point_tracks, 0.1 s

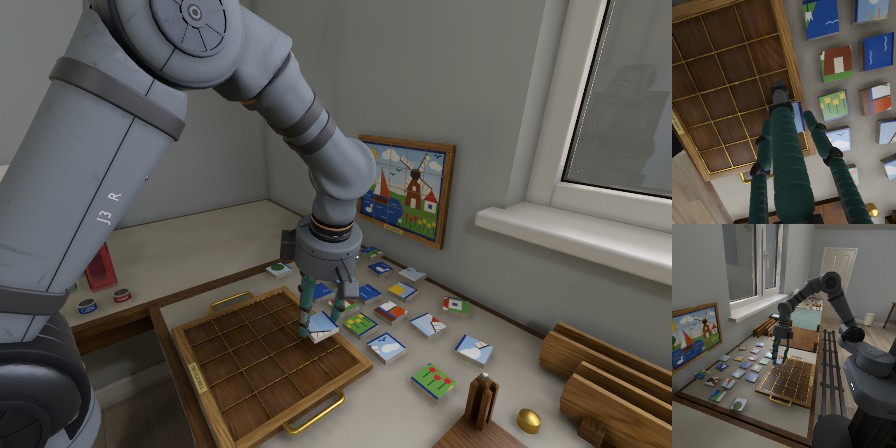R -40 167 584, -16 80 57, 43 -47 77, 61. Base. Camera 431, -1 -93 -37
0: (322.1, 266.3, 0.515)
1: (302.3, 329.1, 0.552)
2: (323.3, 298.8, 0.615)
base: (0.000, 0.000, 0.000)

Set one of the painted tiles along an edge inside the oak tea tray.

0: (323.1, 268.9, 0.513)
1: (303.8, 331.3, 0.551)
2: (322.9, 302.0, 0.611)
